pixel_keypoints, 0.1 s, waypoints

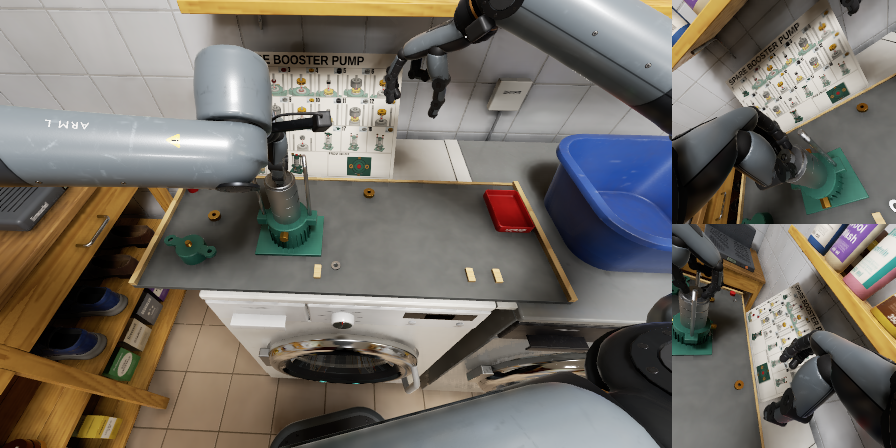R 139 -223 521, 1 62 78, -74 -53 43, 67, tips 16 5 124, 27 88 125, 6 89 125, -13 41 67. L -100 -94 508, 0 62 78, 14 77 -62, 17, tips 17 -29 123, 25 -63 124, 6 -62 124, -13 -40 62. Base. Head -12 52. Camera 546, 0 -62 -78

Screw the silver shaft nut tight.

R591201498598329496555303501t500499500i500500500m500500500r500500500 L430325500440426508445415490t501483495i499509497m500508497r500500497 B500500500 E497499
